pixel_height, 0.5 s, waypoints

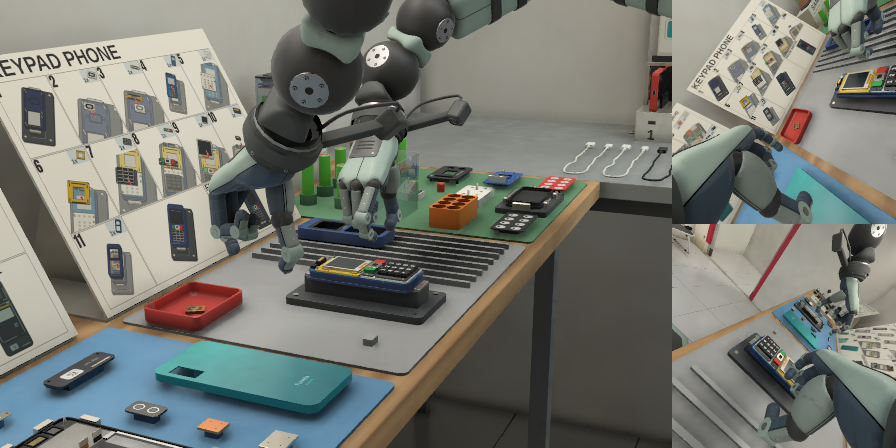R 45 300 992, 9 99 -6, -45 -2 -89, 23, tips 14 15 90, 14 64 92, 6 37 63, -8 34 55. L -74 256 788, 0 100 -1, 69 0 -72, 40, tips 13 -3 97, 13 -76 98, 5 -36 62, -8 -34 55. Base. Camera 354, -1 28 96, 100 2 0

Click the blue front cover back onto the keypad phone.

R344206048506500512501t500500500i500500500m500500500r500500500 L258257098t500500500i500500499m500500500r500500500 B500500500
